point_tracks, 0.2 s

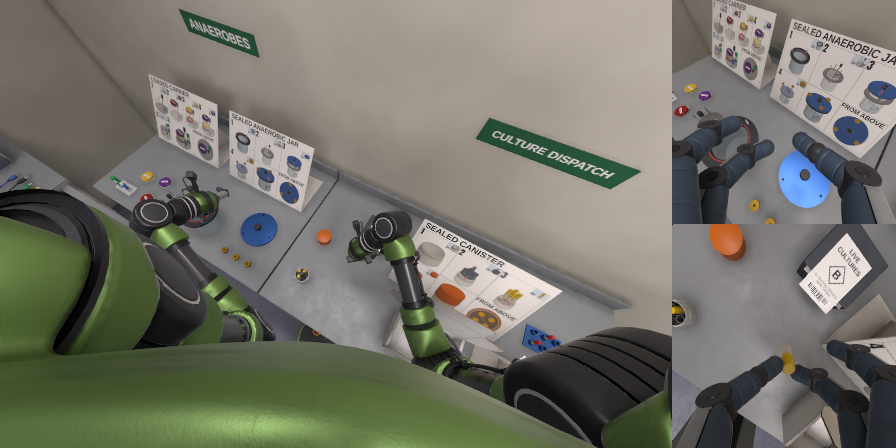R 85 108 799, 6 36 93, 94 -34 7, 23, tips 0 -9 144, 12 49 146, -12 13 145. L -387 -106 769, -16 -41 90, 99 -7 14, 33, tips 0 17 145, 12 -49 146, -12 -16 147. Base. Camera 1789, 0 -45 -89
0: (362.5, 246.3, 0.688)
1: (354.8, 258.5, 0.798)
2: (367.1, 253.9, 0.801)
3: (0.000, -0.009, 0.144)
4: (0.012, 0.049, 0.146)
5: (-0.012, 0.013, 0.145)
10: (198.9, 201.8, 0.661)
11: (220.7, 188.8, 0.773)
12: (202.9, 189.7, 0.765)
13: (0.000, 0.017, 0.145)
14: (0.012, -0.049, 0.146)
15: (-0.012, -0.016, 0.147)
base: (0.000, 0.000, 0.000)

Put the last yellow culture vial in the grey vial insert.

0: (336.2, 249.5, 0.696)
1: (333.6, 261.6, 0.805)
2: (340.9, 257.0, 0.810)
3: (0.000, -0.005, 0.142)
4: (0.012, 0.050, 0.147)
5: (-0.012, 0.007, 0.143)
10: (198.9, 201.8, 0.661)
11: (220.7, 188.9, 0.773)
12: (202.9, 189.7, 0.765)
14: (0.012, -0.050, 0.147)
15: (-0.012, -0.016, 0.146)
